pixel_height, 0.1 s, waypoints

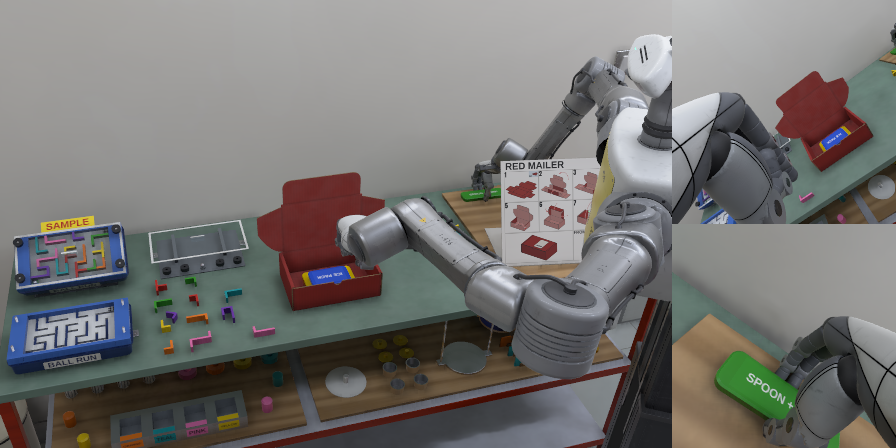R 495 1246 1981, 0 100 0, -26 0 97, 39, tips 14 23 134, 25 79 135, 6 79 135, -12 79 131. L 53 839 1083, -6 97 25, 22 26 -94, 0, tips 22 -47 87, 19 -52 134, 7 -47 80, -11 -43 71. Base. Camera 1274, 1 57 82, 100 -1 0

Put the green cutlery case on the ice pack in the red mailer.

R480192028500498500485t500516497i499491498m500496499r500498500 L357260435500500500500t500500500i500500500m499499500r500500501 B500500500
